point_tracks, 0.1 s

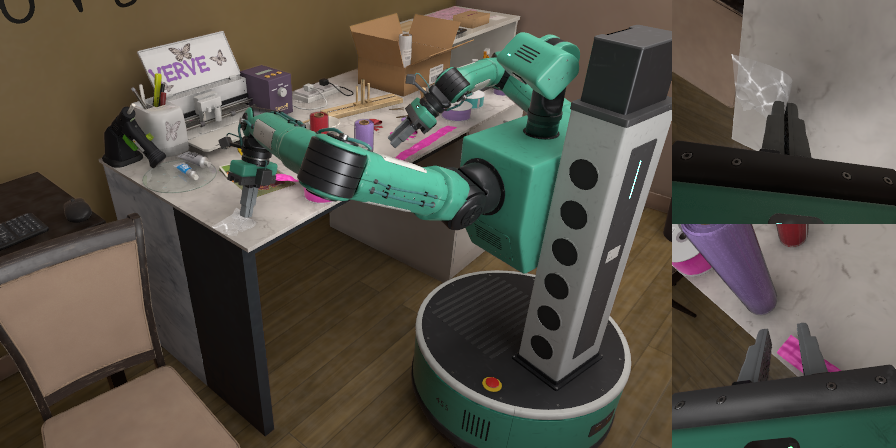R 159 -230 1555, -70 64 32, -9 -53 85, 28. L -210 -29 1337, -21 94 28, 60 -10 79, 2. Camera 1385, -1 -84 -54
0: (426.3, 108.0, 1.516)
1: (394.9, 142.5, 1.535)
2: (391.8, 135.5, 1.575)
10: (254.1, 161.2, 1.304)
11: (248.8, 210.2, 1.346)
12: (242.1, 211.0, 1.329)

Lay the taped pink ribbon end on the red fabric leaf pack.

10: (265.9, 156.3, 1.330)
11: (260.9, 204.5, 1.373)
12: (253.8, 205.3, 1.354)
